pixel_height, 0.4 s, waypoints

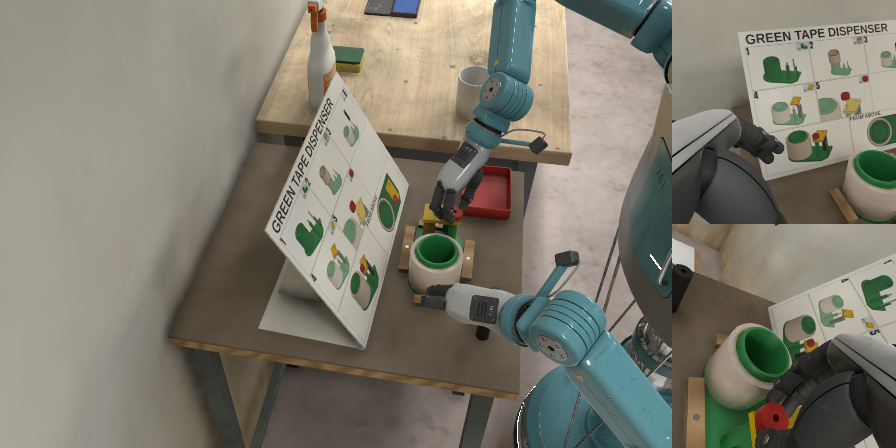R 192 884 872, 0 100 1, -80 0 -60, 20, tips 15 28 124, 24 64 126, 7 64 125. L 176 812 614, 12 78 61, 98 0 -20, 96, tips 15 12 123, 21 -106 124, 4 -106 125. Base. Camera 989, -2 72 69, 100 3 0

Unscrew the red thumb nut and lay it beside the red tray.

R454210105500447500485t502520494i499490497m499492496 L470299177t500500500i500500500m500500500 B500500500
